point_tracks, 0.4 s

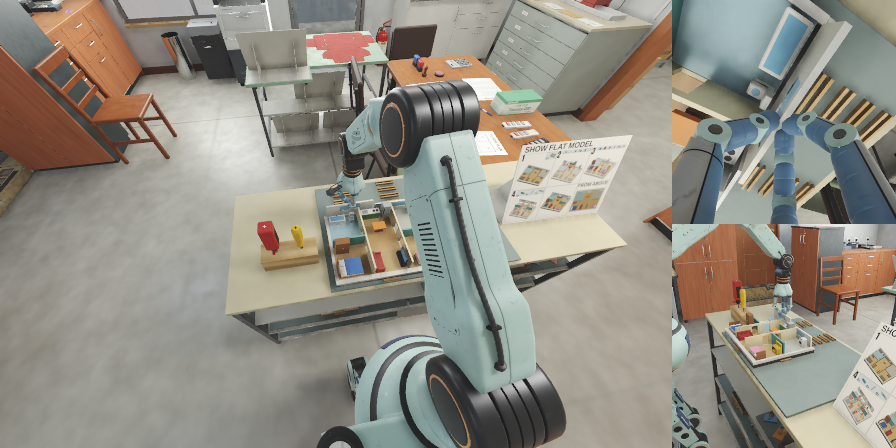R 50 -81 858, 0 56 83, -17 -82 55, 1, tips 0 -13 146, 5 3 145, -5 4 145. Base. Camera 774, 0 -56 -83
0: (350.3, 177.5, 0.758)
1: (349.2, 203.2, 0.852)
2: (348.0, 198.9, 0.863)
3: (0.000, -0.013, 0.146)
4: (0.005, 0.003, 0.145)
5: (-0.005, 0.004, 0.145)
base: (0.000, 0.000, 0.000)

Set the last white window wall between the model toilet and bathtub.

0: (349.9, 179.7, 0.765)
1: (350.0, 206.7, 0.853)
2: (348.1, 199.6, 0.873)
3: (0.000, 0.007, 0.134)
4: (-0.018, -0.011, 0.126)
5: (0.017, -0.010, 0.127)
